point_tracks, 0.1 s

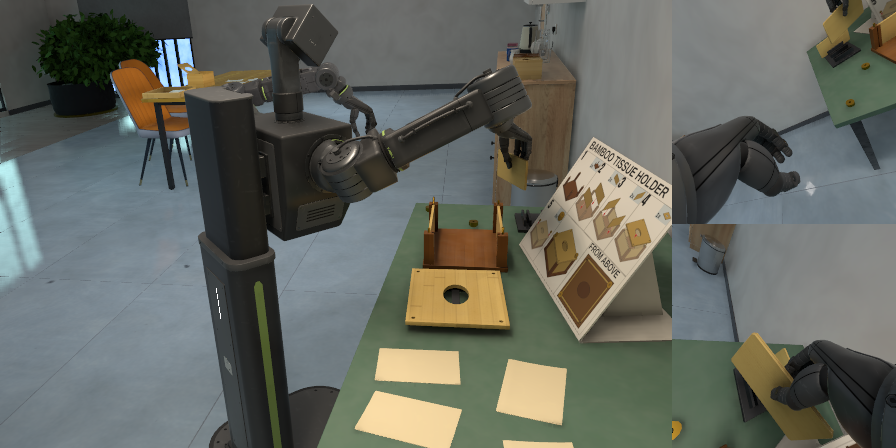R 447 -153 1441, 8 93 35, 90 -22 38, 1, tips 13 32 105, 17 48 106, 3 45 105, -10 41 103, -24 42 92. L 83 -276 1730, 6 93 36, -99 11 -12, 20, tips 12 -23 104, 18 -55 106, 3 -56 106, -11 -56 102, -23 -58 92. Base. Camera 592, -6 -93 -37
0: (512.5, 115.3, 1.399)
1: (508.0, 163.4, 1.437)
2: (514.5, 161.8, 1.445)
3: (0.013, 0.032, 0.105)
4: (0.017, 0.048, 0.106)
5: (0.003, 0.045, 0.105)
6: (-0.010, 0.041, 0.103)
7: (-0.024, 0.042, 0.092)
10: (360.4, 92.2, 1.687)
11: (355.8, 132.8, 1.728)
12: (368.7, 131.5, 1.733)
13: (0.012, -0.023, 0.104)
14: (0.018, -0.055, 0.106)
15: (0.003, -0.056, 0.106)
16: (-0.011, -0.056, 0.102)
17: (-0.023, -0.058, 0.092)
base: (0.000, 0.000, 0.000)

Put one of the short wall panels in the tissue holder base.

0: (502.7, 115.1, 1.392)
1: (499.7, 163.5, 1.428)
2: (504.5, 161.8, 1.439)
3: (0.014, 0.046, 0.100)
4: (0.017, 0.040, 0.103)
5: (0.004, 0.043, 0.104)
6: (-0.010, 0.039, 0.102)
7: (-0.023, 0.042, 0.092)
13: (0.012, -0.023, 0.105)
